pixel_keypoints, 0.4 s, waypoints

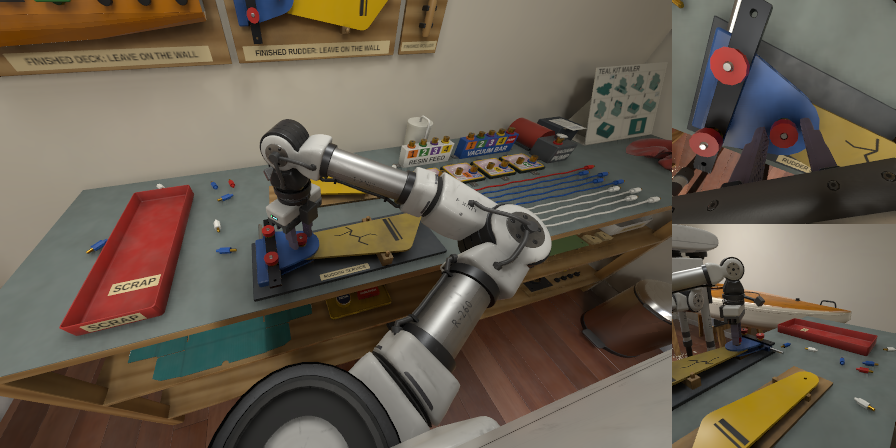R -81 31 528, 0 71 71, 57 -58 58, 38. Base. Camera 474, 0 -71 -71

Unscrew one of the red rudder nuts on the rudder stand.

R458457499452519531476518469 B500500500
